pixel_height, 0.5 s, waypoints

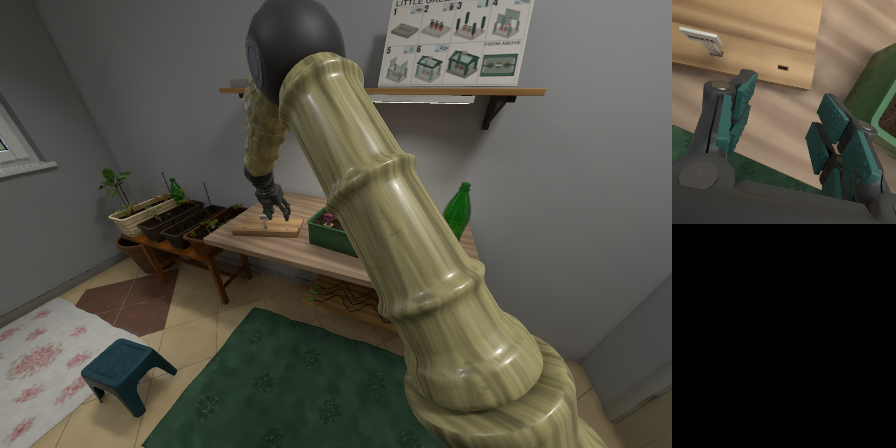R -229 429 794, 7 90 43, 99 -1 -15, 58. Base. Head -28 31. Camera 579, 0 52 86, 100 0 0

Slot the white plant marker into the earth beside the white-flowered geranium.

R258213126500490501500 E501500
